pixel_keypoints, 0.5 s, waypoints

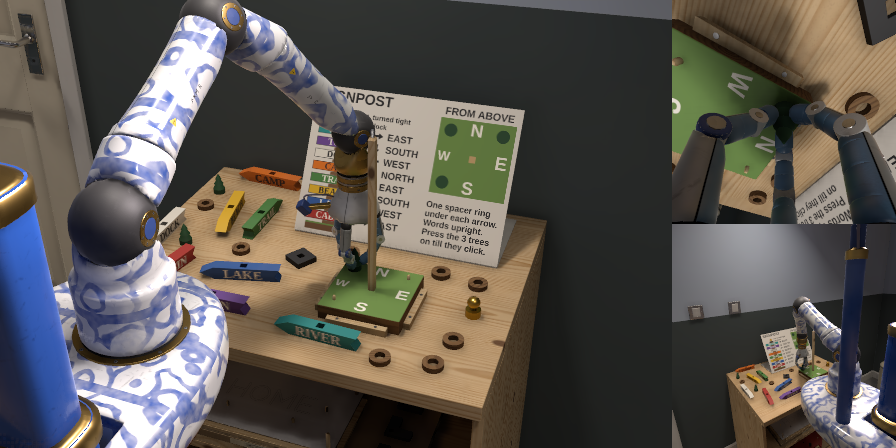R 34 63 1571, 2 87 49, 37 -46 81, 14, tips 0 -14 146, 13 7 145, -13 8 146. Base. Camera 1666, -2 -86 -51

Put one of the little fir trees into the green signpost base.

R517467502515557505519549499t500511495i485492492m515491492 B500500500
